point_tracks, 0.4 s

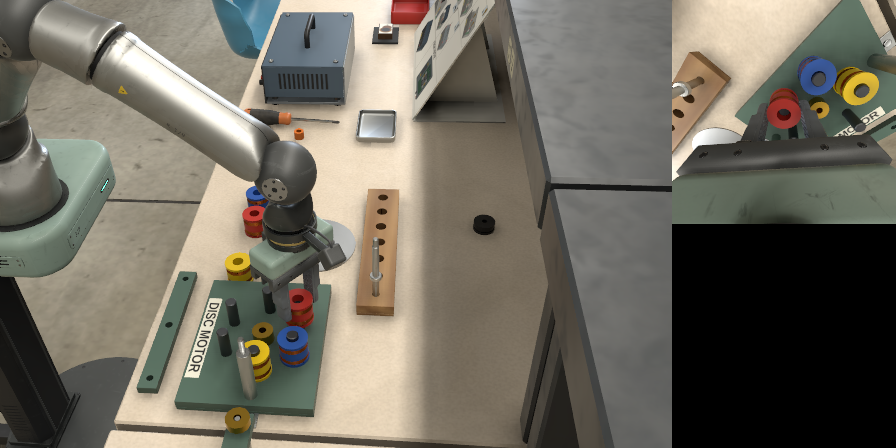R -54 110 995, 4 77 64, -71 47 -52, 41. Camera 782, -4 -77 -64
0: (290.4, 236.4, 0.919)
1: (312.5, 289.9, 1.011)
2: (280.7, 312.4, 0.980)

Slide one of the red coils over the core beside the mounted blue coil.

0: (290.6, 241.2, 0.925)
1: (310.0, 295.7, 1.015)
2: (283.6, 314.6, 0.988)
